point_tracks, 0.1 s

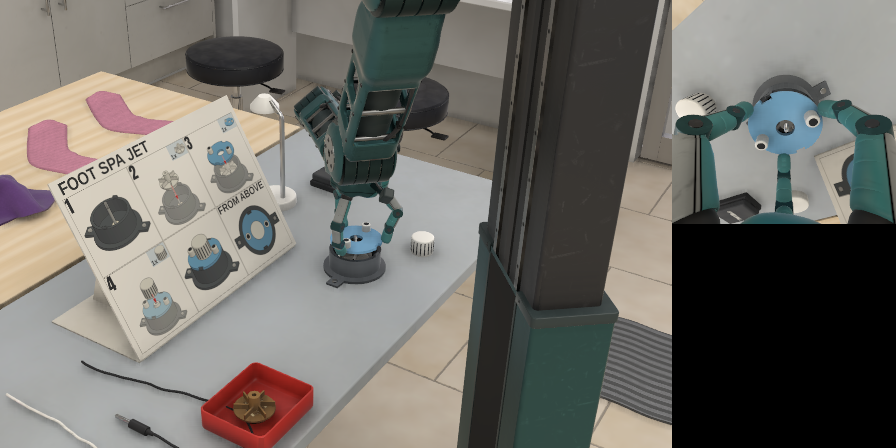R 38 19 1646, -2 87 49, -100 -3 2, 86, tips 0 -49 153, 46 26 152, -45 26 152. Base. Camera 899, 2 -87 -50
0: (358.6, 172.3, 1.587)
1: (386.8, 234.6, 1.644)
2: (326.5, 232.5, 1.647)
3: (0.000, -0.049, 0.153)
4: (0.046, 0.026, 0.152)
5: (-0.045, 0.026, 0.152)
base: (0.000, 0.000, 0.000)

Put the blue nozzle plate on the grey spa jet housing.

0: (358.5, 175.5, 1.588)
1: (381.9, 237.1, 1.647)
2: (330.0, 234.8, 1.650)
3: (0.000, -0.044, 0.151)
4: (0.038, 0.022, 0.152)
5: (-0.037, 0.020, 0.151)
